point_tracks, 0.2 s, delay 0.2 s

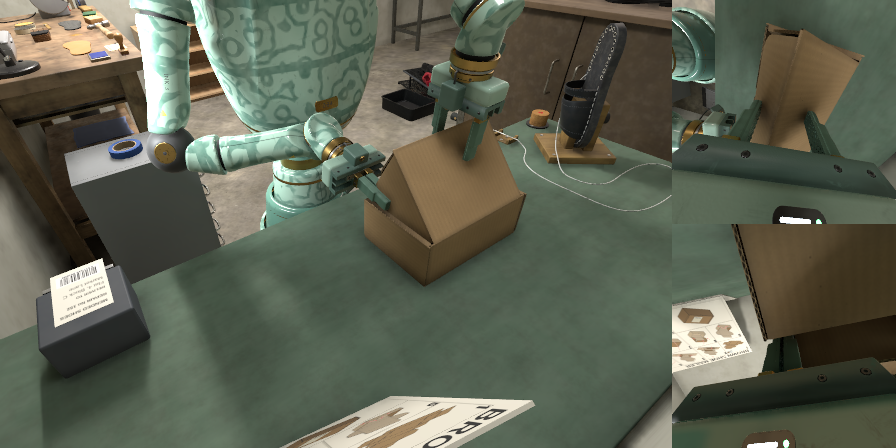R 87 -40 669, 57 64 -51, 82 -38 43, 2. L 200 -138 665, -1 72 69, 60 55 -58, 61. Base. Camera 502, -5 -78 -63
0: (344.8, 160.7, 0.730)
1: (380.6, 202.0, 0.664)
2: (390.4, 197.4, 0.674)
10: (469.3, 72.9, 0.582)
11: (471.0, 153.0, 0.642)
12: (434.4, 132.4, 0.688)
base: (0.000, 0.000, 0.000)

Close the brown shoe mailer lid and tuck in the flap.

0: (344.5, 160.3, 0.730)
1: (381.1, 201.5, 0.665)
2: (389.9, 197.3, 0.674)
10: (468.8, 74.3, 0.584)
11: (469.3, 153.1, 0.644)
12: (438.0, 135.6, 0.686)
